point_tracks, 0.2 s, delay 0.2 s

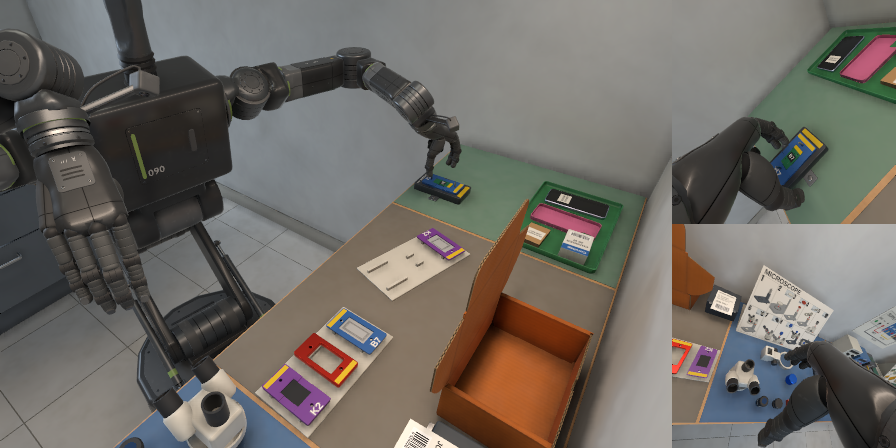R -246 45 495, 2 79 61, 51 52 -68, 96, tips 15 -12 123, 21 106 124, 4 106 125, -13 107 122, -28 104 102. L 272 -149 1094, 4 80 60, -79 39 -47, 66, tips 15 -6 124, 24 -86 125, 7 -88 125, -10 -40 66, -22 -40 59. Base. Camera 1438, -2 -79 -61
0: (87.0, 173.2, 0.421)
1: (117.8, 234.8, 0.534)
2: (134.9, 292.6, 0.455)
3: (0.015, -0.012, 0.123)
4: (0.021, 0.106, 0.124)
5: (0.004, 0.106, 0.125)
6: (-0.013, 0.107, 0.122)
7: (-0.028, 0.104, 0.102)
10: (445.1, 122.1, 1.022)
11: (428.4, 171.2, 1.074)
12: (450.8, 160.5, 1.114)
13: (0.015, -0.006, 0.124)
14: (0.024, -0.086, 0.125)
15: (0.007, -0.088, 0.125)
16: (-0.010, -0.040, 0.066)
17: (-0.022, -0.040, 0.059)
base: (0.000, 0.000, 0.000)

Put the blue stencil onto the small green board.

0: (87.2, 173.3, 0.421)
1: (118.0, 234.9, 0.534)
2: (135.1, 292.7, 0.455)
10: (433.3, 138.2, 0.954)
11: (411.7, 185.1, 1.023)
12: (444.7, 182.4, 1.028)
13: (0.015, -0.009, 0.124)
14: (0.024, -0.085, 0.125)
15: (0.006, -0.086, 0.125)
17: (-0.021, -0.040, 0.059)
